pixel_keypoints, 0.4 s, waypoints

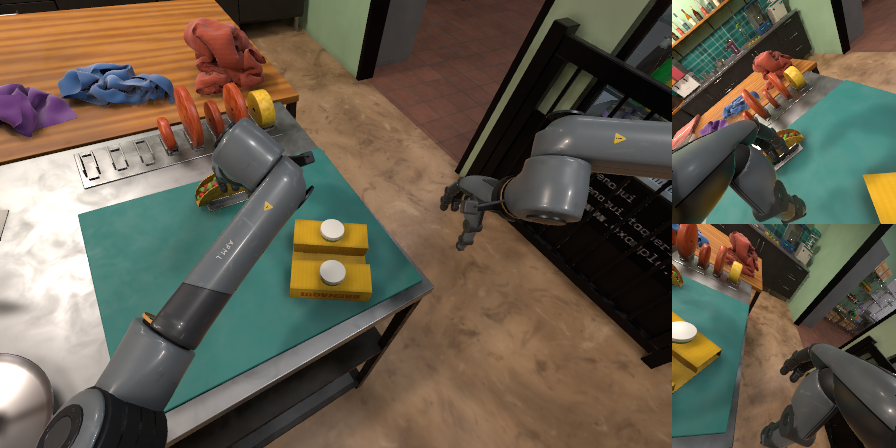R 217 -2 658, -14 62 77, -3 -78 62, 72, tips 17 2 123, 28 91 125, 6 91 124, -17 91 121. L -167 -51 687, -9 63 77, 46 71 -53, 64, tips 17 -6 124, 27 -87 125, 6 -86 125, -16 -87 121. Base. Camera 636, 13 -61 -78

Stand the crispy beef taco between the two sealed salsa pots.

R648426501624530498613468503t501499500i501501500m500501500r500500500 L354339557376436554361398547t500500500i500500500m500500500r500501500 B500500500
